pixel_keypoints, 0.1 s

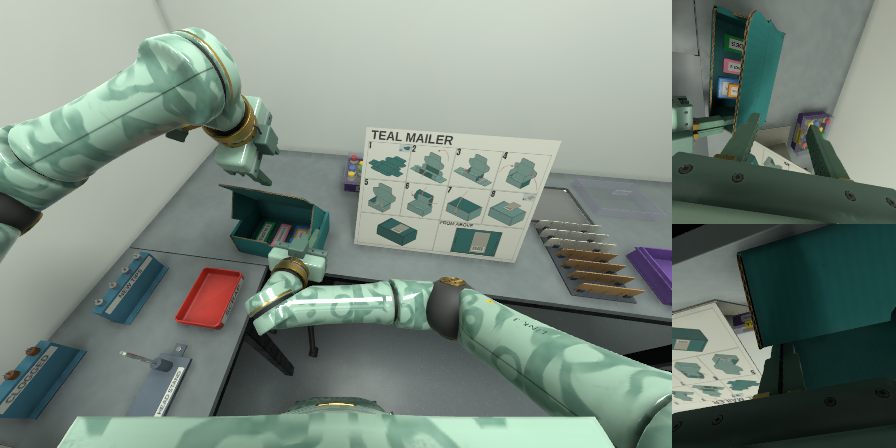R -54 25 550, 23 -53 82, -97 -19 15, 2. L -131 -115 449, 10 19 98, 18 -97 17, 56. Base. Head 0 50. Camera 531, 0 -64 -77

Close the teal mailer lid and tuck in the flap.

R458566501480516502473513500 L399365496436388497426447497 B500500500
